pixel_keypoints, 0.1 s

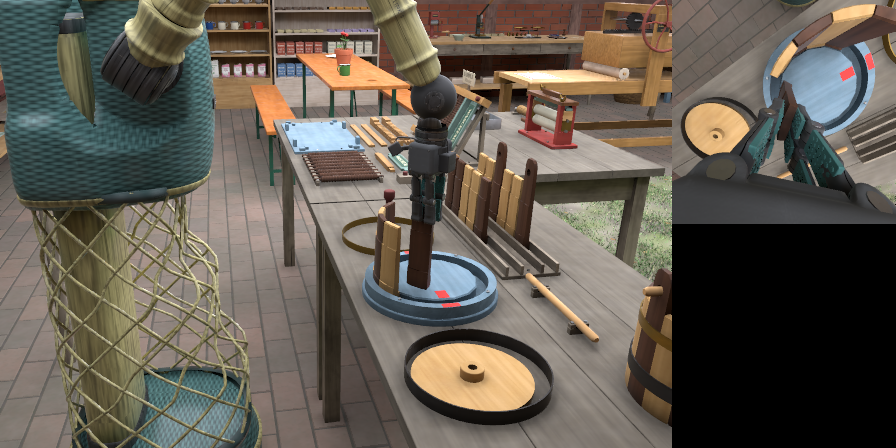R 183 -24 1287, 0 93 36, 61 -29 74, 13. Base. Camera 666, 1 -93 -36

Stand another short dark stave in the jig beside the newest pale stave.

R584399491578487495583484488 B500500500
